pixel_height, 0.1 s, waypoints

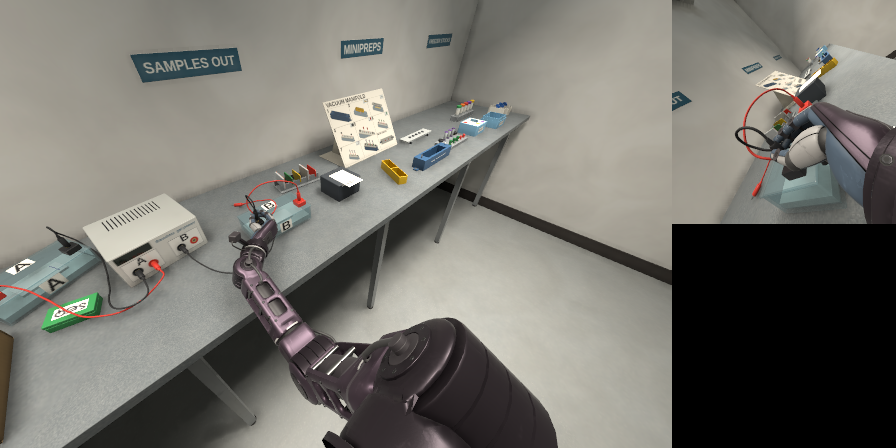R -235 439 555, -59 0 81, 81 -1 59, 7, tips 14 30 104, 19 50 106, 6 49 105, -9 36 47, -18 35 43. Base. Head -50 40. Camera 544, 0 65 76, 100 0 0

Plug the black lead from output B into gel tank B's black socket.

R256217097499501500493t503528486i498483493m499487494r501499500l500500500 B500500500 E498500
